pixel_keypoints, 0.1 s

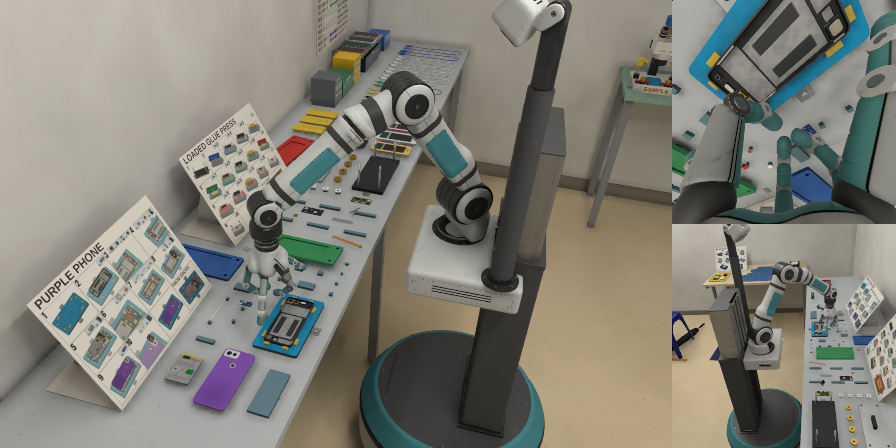R -165 174 1466, -1 83 56, -92 -23 32, 17, tips 0 -17 132, 112 -36 130, 9 13 132, -10 13 132, -112 -37 129. Base. Camera 1033, 1 -82 -57

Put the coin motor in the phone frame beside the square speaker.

R437522538447581535433573538t500499500i501500499m500501501r500500501l501500501 B500500500
